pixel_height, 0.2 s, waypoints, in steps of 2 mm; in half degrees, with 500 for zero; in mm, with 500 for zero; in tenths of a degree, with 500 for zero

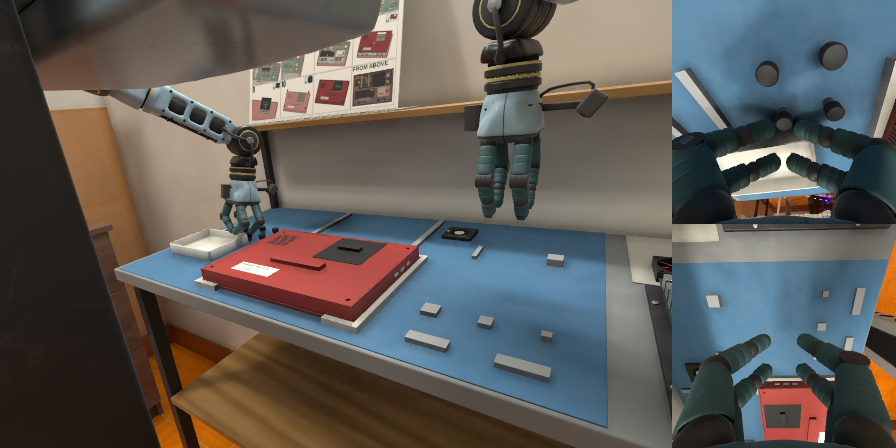R 207 135 447, 1 100 0, -57 0 -82, 26, tips 19 -21 131, 19 21 131, -19 21 131, -19 -21 131. L -253 256 798, -18 97 -15, 65 0 -76, 15, tips 19 16 108, 19 -15 108, -19 -10 108, -19 10 108. Base. Camera 1073, -3 30 95, 99 11 0

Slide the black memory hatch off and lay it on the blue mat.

R444194471500500501501t500500500i500500500m500500500r500500500 L240236409500500500509t500504501i500495501m500491501r500510501 B500500500
